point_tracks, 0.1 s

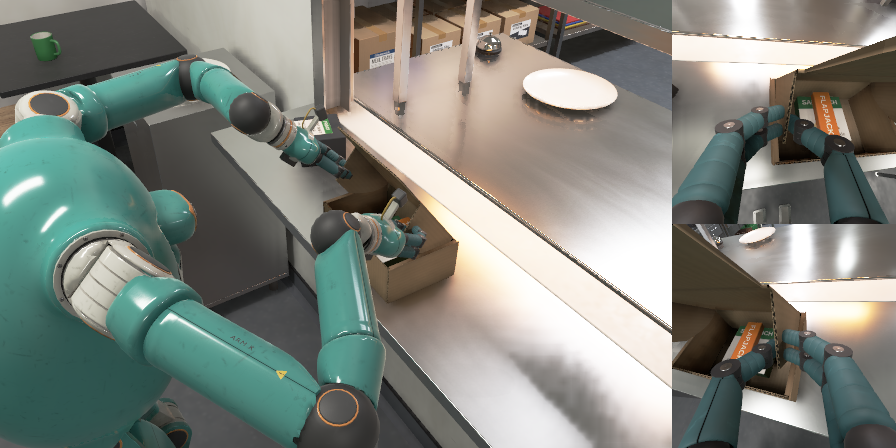R 127 18 1090, 54 1 84, 70 54 -46, 0, tips 0 -10 146, 12 5 145, -12 6 145. L 14 -104 1239, 71 38 59, 39 48 -78, 0, tips 0 8 146, 12 -6 146, -12 -8 146. Base. Camera 1737, -1 -78 -62
0: (374.1, 233.7, 0.989)
1: (403.8, 230.0, 1.095)
2: (412.5, 236.3, 1.085)
3: (0.000, -0.010, 0.146)
4: (0.012, 0.005, 0.145)
5: (-0.012, 0.006, 0.145)
10: (297.0, 142.5, 1.168)
11: (344.2, 172.5, 1.231)
12: (340.2, 168.3, 1.247)
13: (0.000, 0.008, 0.146)
14: (0.012, -0.006, 0.146)
15: (-0.012, -0.008, 0.146)
base: (0.000, 0.000, 0.000)

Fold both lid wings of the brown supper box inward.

0: (375.4, 234.5, 0.989)
1: (404.9, 231.2, 1.095)
2: (413.6, 237.5, 1.085)
3: (0.000, 0.004, 0.139)
4: (0.012, -0.001, 0.143)
5: (-0.012, -0.001, 0.142)
10: (297.0, 143.1, 1.170)
11: (343.7, 173.6, 1.234)
12: (339.6, 169.3, 1.249)
13: (0.000, 0.007, 0.146)
15: (-0.012, -0.007, 0.146)
